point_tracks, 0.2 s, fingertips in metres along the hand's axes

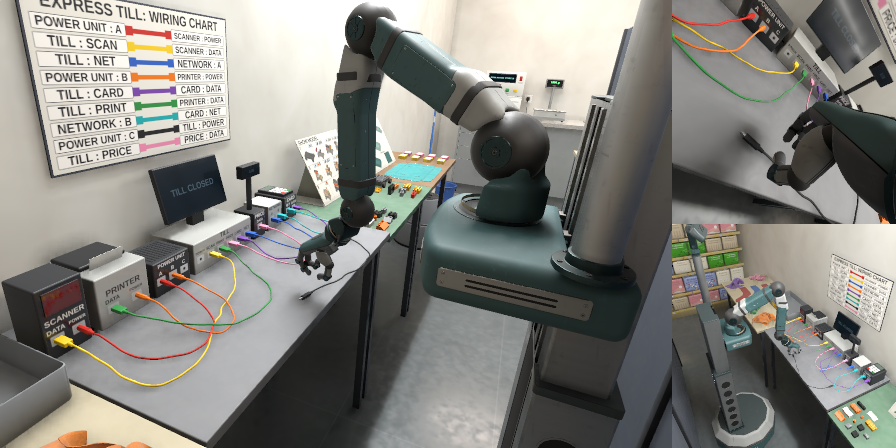R -53 135 1038, 0 91 42, -81 -25 54, 10, tips 18 29 107, 17 65 108, 7 43 74. Base. Camera 1343, 5 -93 -36
0: (312.7, 234.0, 0.988)
1: (318.7, 278.7, 1.030)
2: (309.4, 274.9, 1.046)
3 thumb: (0.018, 0.029, 0.107)
4 index: (0.017, 0.065, 0.108)
5 middle: (0.007, 0.043, 0.074)
base: (0.000, 0.000, 0.000)

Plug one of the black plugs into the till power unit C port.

0: (313.2, 234.0, 0.988)
1: (319.1, 278.6, 1.030)
2: (309.9, 274.9, 1.047)
4 index: (0.018, 0.065, 0.108)
base: (0.009, 0.000, 0.000)
